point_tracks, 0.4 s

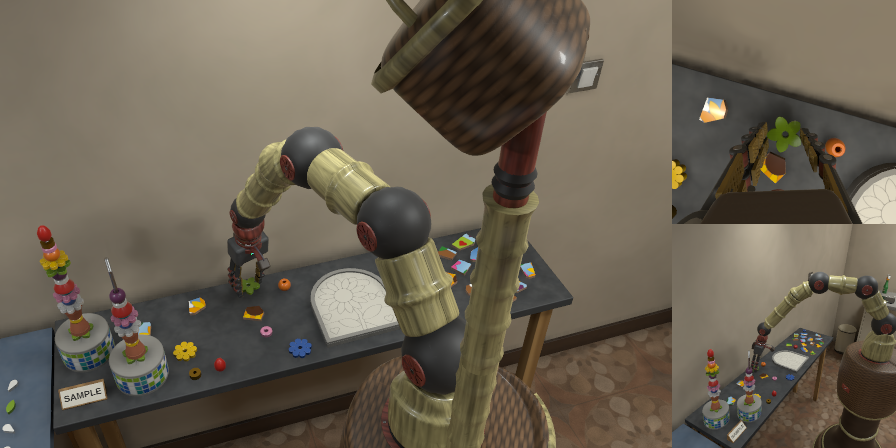R -231 152 1771, -10 66 75, 81 -38 44, 52. Base. Camera 2047, -1 -77 -64
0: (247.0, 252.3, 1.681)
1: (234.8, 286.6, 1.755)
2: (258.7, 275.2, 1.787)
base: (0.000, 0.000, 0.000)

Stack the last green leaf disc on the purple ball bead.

0: (222.8, 243.3, 1.592)
1: (212.8, 279.2, 1.668)
2: (235.1, 268.2, 1.696)
